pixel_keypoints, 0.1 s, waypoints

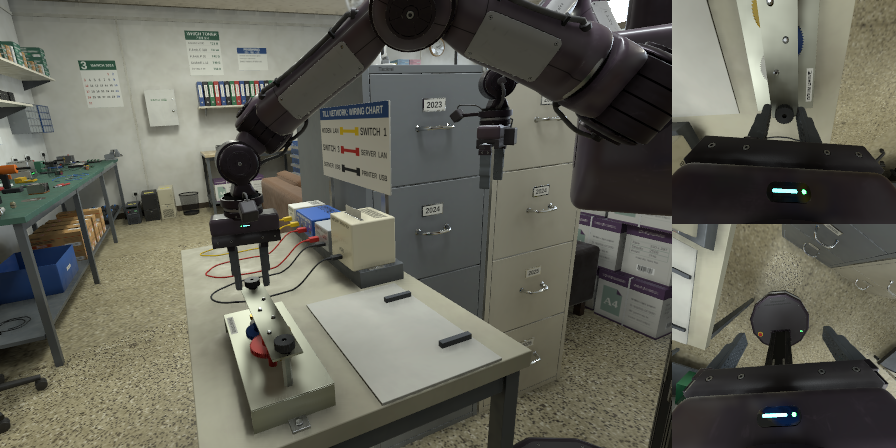R 358 -104 866, 6 96 27, 57 -26 78, 110. L -148 99 666, 6 96 27, -97 12 -23, 36. Base. Camera 372, -5 -96 -27

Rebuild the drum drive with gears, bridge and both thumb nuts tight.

R656351500646439500660425500 L408484500401590485430575515 B500500500
